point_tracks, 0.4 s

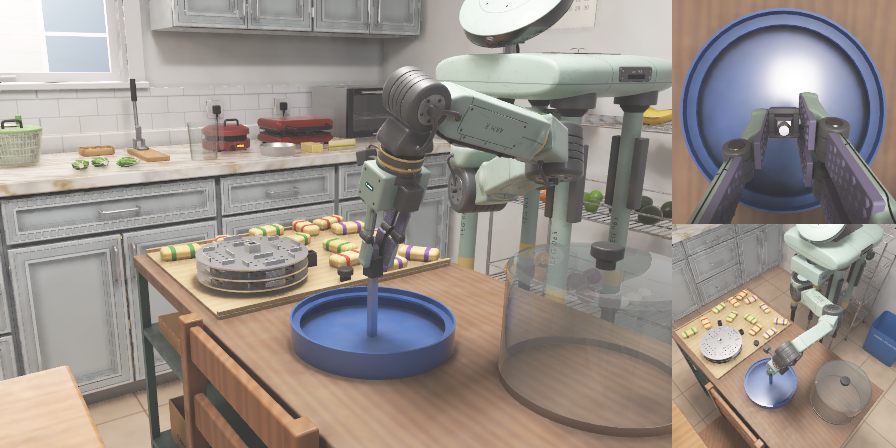R 59 43 903, -18 84 52, 84 -14 53, 22. Base. Camera 417, 0 -97 -26
0: (392.7, 182.4, 0.841)
1: (362.8, 254.1, 0.892)
2: (385.0, 249.5, 0.914)
base: (0.000, 0.000, 0.000)

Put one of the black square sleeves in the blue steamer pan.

0: (391.5, 229.2, 0.858)
1: (363.7, 296.3, 0.911)
2: (382.5, 291.7, 0.930)
